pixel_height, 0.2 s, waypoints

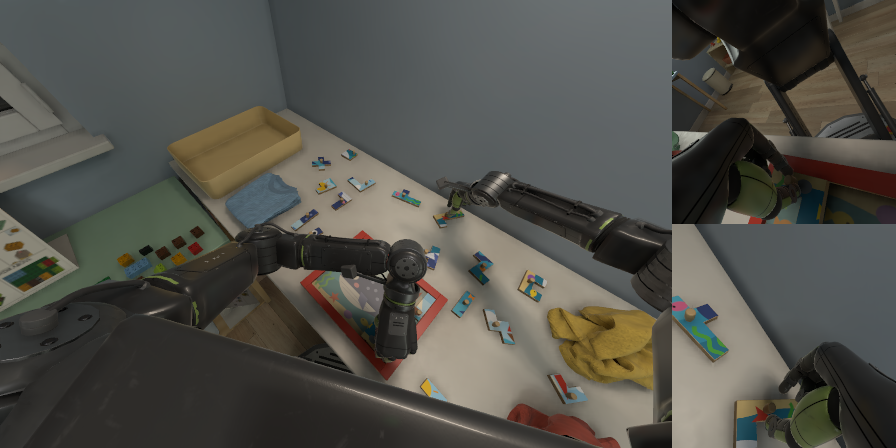R 369 560 466, -1 100 1, 29 0 96, 15, tips 15 26 125, 15 68 125, 6 44 74, -10 40 66, -21 39 60. L 93 558 77, -5 100 -3, 10 3 99, 1, tips 15 -34 125, 16 -57 126, 6 -44 71, -10 -41 62, -21 -40 57. Base. Camera 606, 0 81 59, 100 0 0

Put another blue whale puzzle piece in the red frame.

R449208046500500500501t500500500i500500500m500500500r500500500l500500500 L377342044500500500499t500496499i501504499m500500501r500500500l500500500 B500500500
